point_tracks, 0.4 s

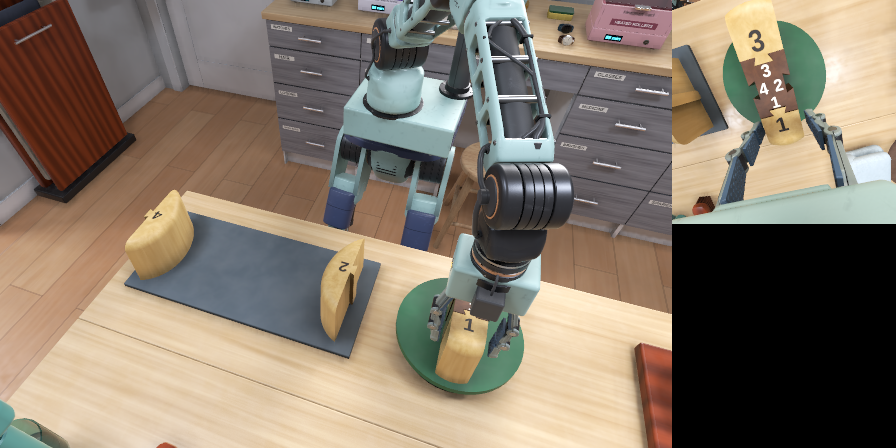R 192 165 617, 2 69 73, 94 23 -24, 72. Base. Camera 715, 0 -67 -74
0: (484.6, 288.3, 0.530)
1: (433.9, 325.9, 0.628)
2: (497.2, 344.1, 0.606)
base: (0.000, 0.000, 0.000)

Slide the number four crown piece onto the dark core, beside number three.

0: (490.0, 266.3, 0.499)
1: (436.0, 309.0, 0.598)
2: (502.6, 328.6, 0.574)
